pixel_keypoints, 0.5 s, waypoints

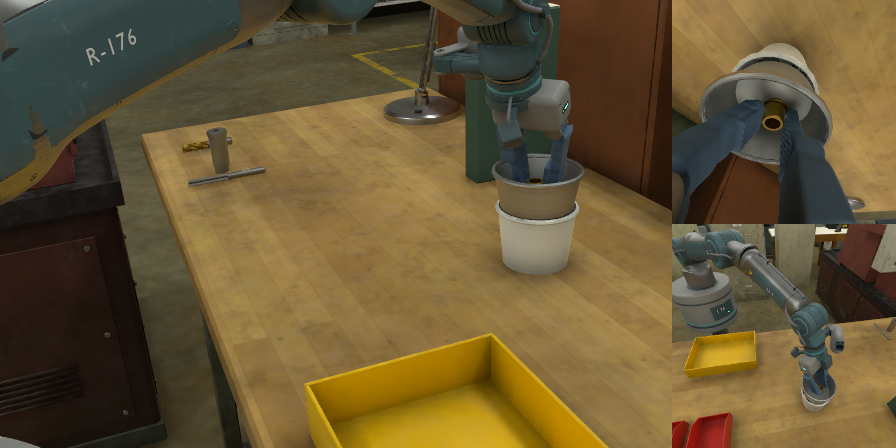R 248 -57 989, 26 71 65, -83 -19 53, 23. Camera 491, -7 -90 -42

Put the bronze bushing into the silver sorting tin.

R678321500710439496667428504
